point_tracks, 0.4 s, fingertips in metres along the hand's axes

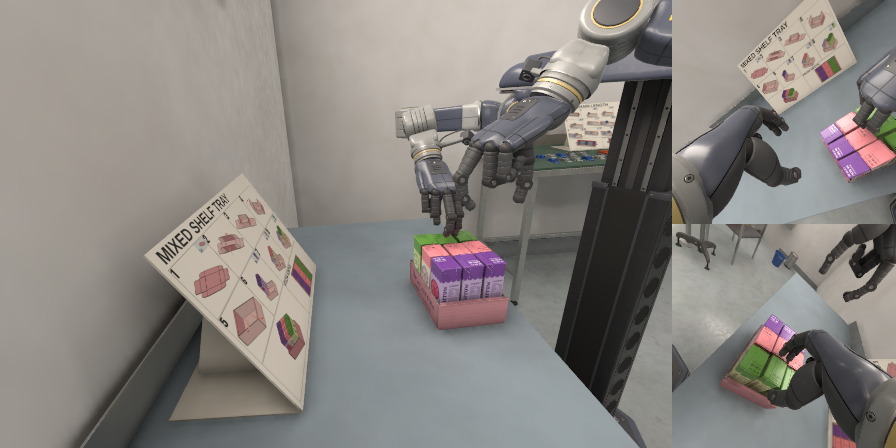R 229 1 675, 8 95 31, 8 30 -95, 56, tips 15 11 125, 24 82 125, 6 82 126, -10 40 66, -21 39 60. L 232 -40 467, 7 93 37, 99 -10 4, 62, tips 15 -8 124, 24 -85 126, 7 -85 126, -10 -41 66, -22 -39 59. Base. Camera 1293, -7 -93 -37
0: (444.4, 167.0, 0.638)
1: (435.8, 218.4, 0.711)
2: (450.2, 229.3, 0.639)
3 thumb: (0.015, 0.011, 0.125)
4 index: (0.024, 0.082, 0.125)
5 middle: (0.006, 0.082, 0.126)
6 ring: (-0.010, 0.040, 0.066)
7 little: (-0.021, 0.039, 0.060)
10: (502.3, 109.4, 0.422)
11: (519.4, 193.1, 0.469)
12: (465.2, 198.3, 0.465)
13 thumb: (0.015, -0.008, 0.124)
14 index: (0.024, -0.085, 0.126)
15 middle: (0.007, -0.085, 0.126)
16 ring: (-0.010, -0.041, 0.066)
17 little: (-0.022, -0.039, 0.059)
base: (0.000, 0.000, 0.000)

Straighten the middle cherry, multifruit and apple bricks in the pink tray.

0: (443.9, 159.1, 0.638)
1: (434.2, 210.5, 0.718)
2: (451.2, 222.4, 0.632)
3 thumb: (0.015, 0.004, 0.125)
4 index: (0.024, 0.090, 0.125)
5 middle: (0.006, 0.090, 0.126)
16 ring: (-0.010, -0.041, 0.067)
17 little: (-0.021, -0.039, 0.059)
